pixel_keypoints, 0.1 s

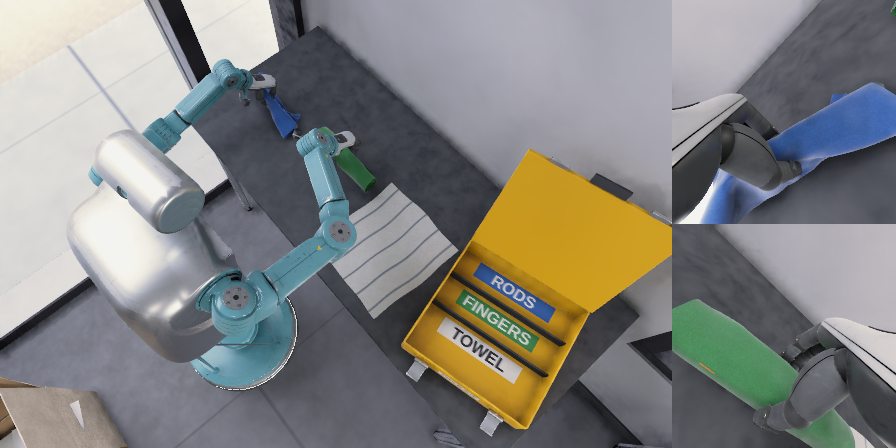R 25 -220 1463, 8 36 93, 78 -60 16, 49, tips 15 6 124, 21 70 126, 4 71 125. L -230 -425 1593, 4 39 92, -79 58 -21, 0, tips 15 -34 123, 17 -49 124, 4 -45 124. Base. Camera 1339, -4 -39 -92

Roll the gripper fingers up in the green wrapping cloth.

R510362508506399509519385507t502523498i499486496m500494498 L426279500t502484495i503513494m500503498 B500500500
